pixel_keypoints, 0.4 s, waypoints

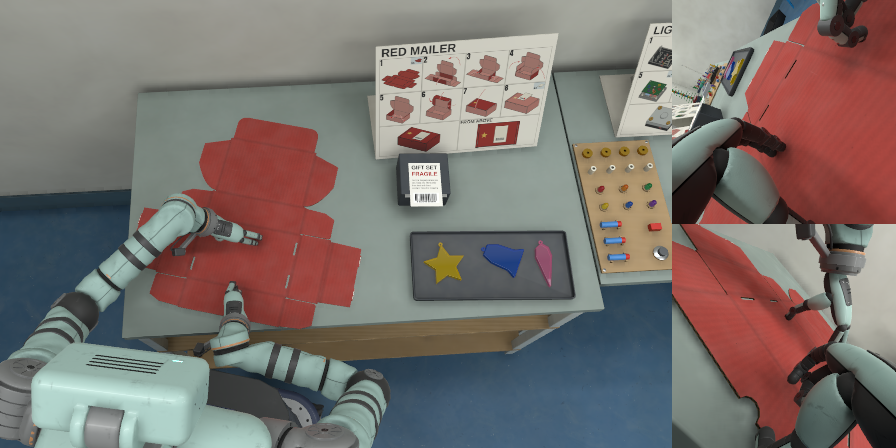R -232 191 1414, -2 20 98, -6 -98 19, 32, tips 14 7 92, 13 68 92, 5 37 62. L -238 35 1466, 5 16 99, -99 -15 7, 81, tips 14 8 103, 17 -85 105, 3 -90 105. Base. Camera 1395, 1 -36 -93

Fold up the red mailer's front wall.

R392612496401629498400606495t498505498i500500500m500500500 L391511506383518505418527506t503498500i503511503m500501500 B500500500
